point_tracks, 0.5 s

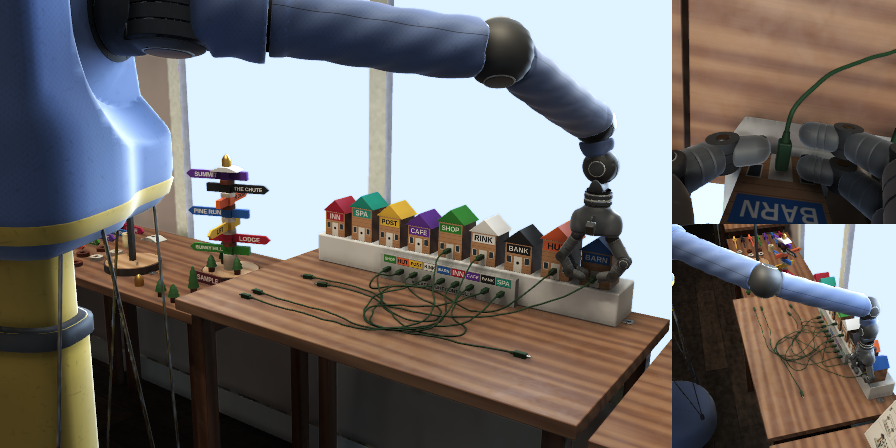R 585 127 1676, 1 96 27, -85 -13 52, 22, tips 0 -23 159, 15 21 160, -15 22 160. Base. Camera 649, 0 -97 -25
0: (594.6, 228.2, 1.644)
1: (599.9, 280.2, 1.665)
2: (581.2, 277.1, 1.687)
3: (0.000, -0.023, 0.159)
4: (0.015, 0.021, 0.160)
5: (-0.015, 0.022, 0.160)
base: (0.000, 0.000, 0.000)

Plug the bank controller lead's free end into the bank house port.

0: (577.1, 219.2, 1.587)
1: (581.1, 273.9, 1.604)
2: (565.3, 269.4, 1.634)
3: (0.000, -0.022, 0.159)
4: (0.015, 0.021, 0.161)
5: (-0.015, 0.021, 0.160)
base: (0.000, 0.000, 0.001)
